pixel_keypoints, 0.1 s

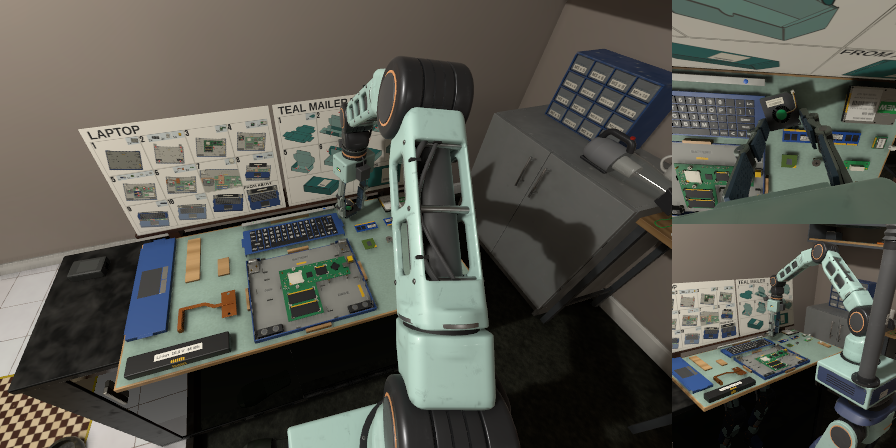R 46 -54 897, 0 69 73, 82 -41 40, 55. Base. Camera 685, 0 -69 -72

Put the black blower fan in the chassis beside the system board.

R504435459494490465513477460
